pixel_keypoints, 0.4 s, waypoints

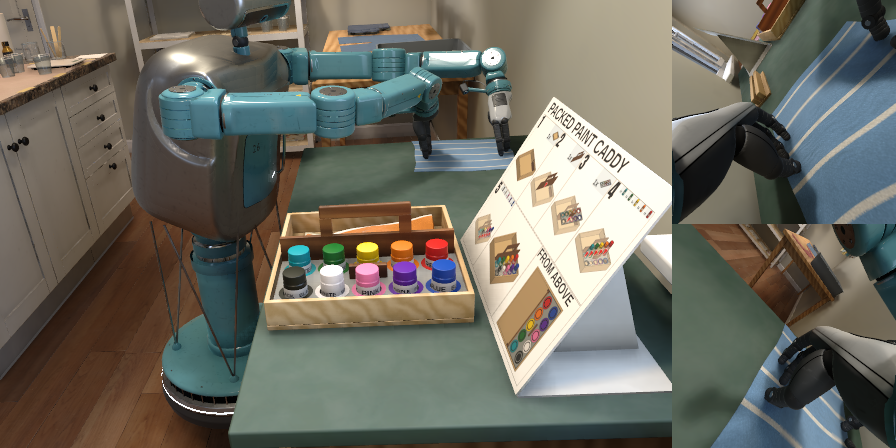R 235 -195 1557, 18 89 41, 11 -44 89, 27, tips 15 19 124, 21 76 125, 4 47 124. L 430 -200 1533, 21 90 39, 10 -42 90, 21, tips 14 -25 126, 21 -75 126, 4 -47 126. Base. Camera 518, -7 -90 -42

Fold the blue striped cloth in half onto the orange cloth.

R582326501588393509587389493t502530492i500478495m500490496 L658320501663384495664388507t501487499i500502500m500500500
